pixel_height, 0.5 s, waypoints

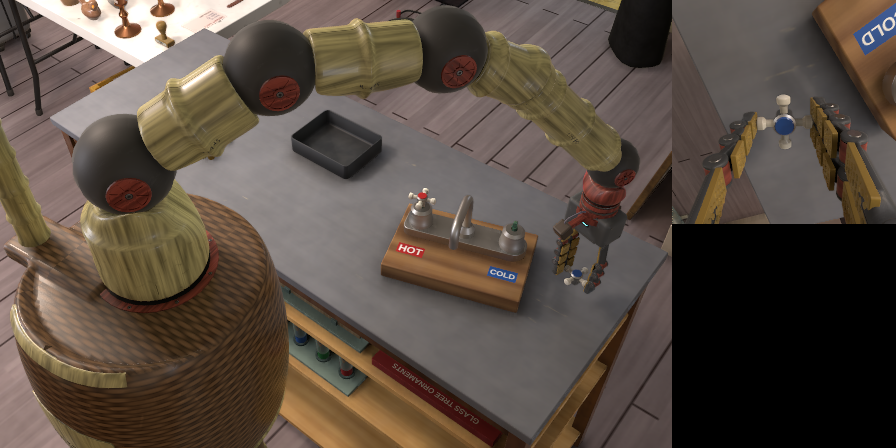R 415 1090 905, -1 100 0, -56 -1 83, 53. Base. Camera 1178, -3 72 69, 100 4 0

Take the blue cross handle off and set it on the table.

R575294030500516499491 B500500500
